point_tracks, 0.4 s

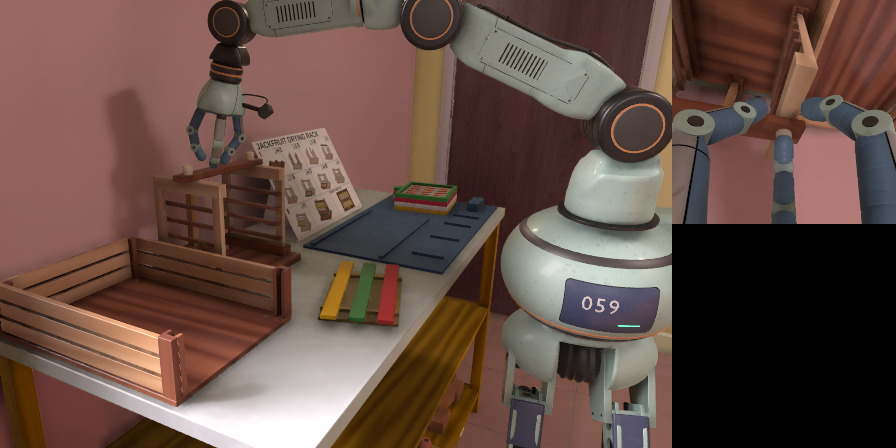R -239 -131 1009, -22 91 35, -69 10 -72, 32, tips 0 -24 147, 21 12 146, -21 12 146. Base. Camera 1253, 2 -96 -30
0: (221.8, 95.2, 0.968)
1: (224.0, 156.2, 1.028)
2: (201.1, 156.5, 0.990)
3: (0.000, -0.024, 0.147)
4: (0.021, 0.012, 0.146)
5: (-0.021, 0.012, 0.146)
base: (0.000, 0.000, 0.000)

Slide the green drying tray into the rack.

0: (221.9, 95.3, 0.969)
1: (224.2, 156.2, 1.029)
2: (201.0, 156.5, 0.992)
4: (0.021, 0.013, 0.147)
base: (-0.116, 0.020, 0.150)
